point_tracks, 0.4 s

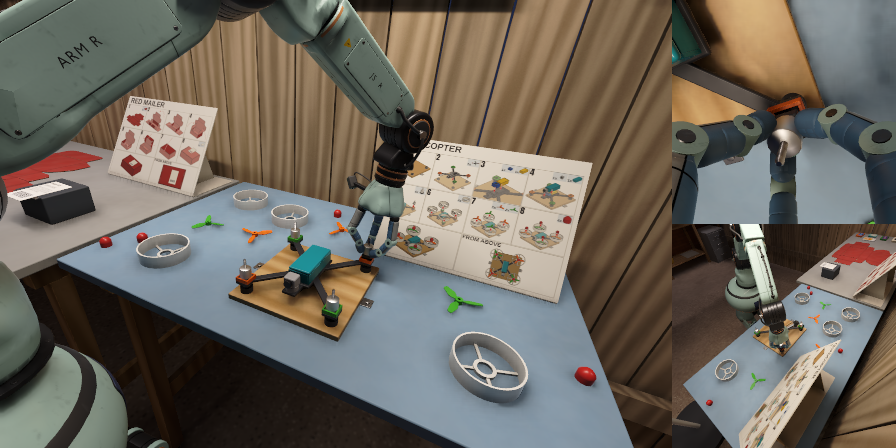R 68 51 664, -23 88 41, 95 10 30, 16, tips 0 -14 145, 14 8 145, -15 8 146. Base. Camera 406, 7 -89 -45
0: (383.4, 194.9, 0.615)
1: (359.3, 246.0, 0.659)
2: (374.6, 247.4, 0.670)
3: (0.000, -0.014, 0.145)
4: (0.014, 0.008, 0.145)
5: (-0.015, 0.008, 0.146)
base: (0.000, 0.000, 0.000)

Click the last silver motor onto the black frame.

0: (382.7, 197.9, 0.618)
1: (362.1, 248.9, 0.664)
2: (371.0, 249.6, 0.670)
3: (0.000, 0.005, 0.135)
4: (-0.010, -0.006, 0.129)
5: (0.011, -0.007, 0.128)
